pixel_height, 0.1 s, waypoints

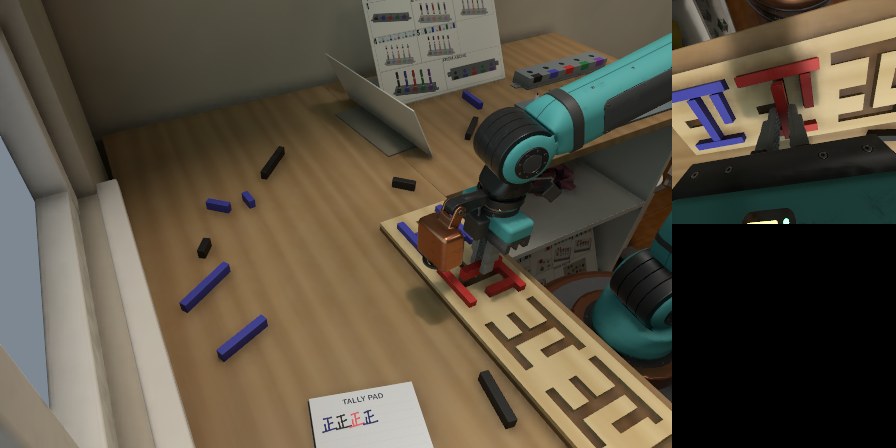R 238 584 573, 0 100 0, 46 0 -89, 13. Base. Camera 644, 0 66 75, 100 1 0

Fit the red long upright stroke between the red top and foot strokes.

R480265050500499500487 B500499501
